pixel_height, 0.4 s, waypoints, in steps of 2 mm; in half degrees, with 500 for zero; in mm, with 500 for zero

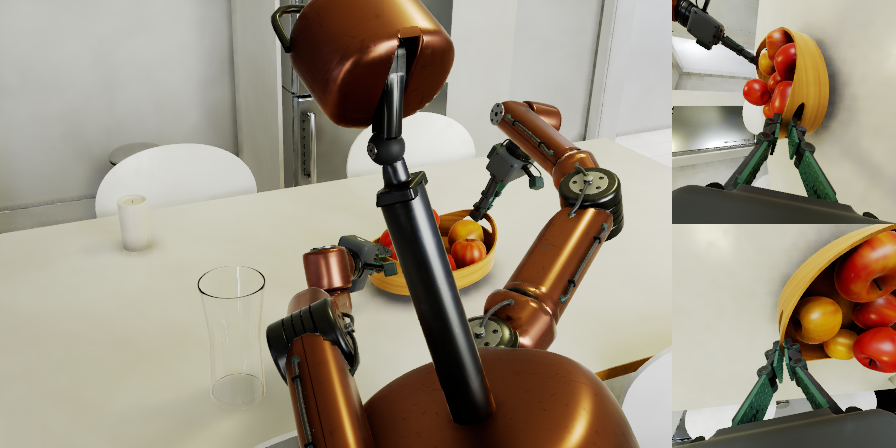R 327 776 1718, -35 90 27, -67 -4 -74, 4. L 94 779 1497, 41 36 84, -30 92 -24, 14. Camera 1618, 0 43 91, 100 0 0

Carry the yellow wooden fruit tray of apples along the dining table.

R478207426500500501496 L381253424501500499486
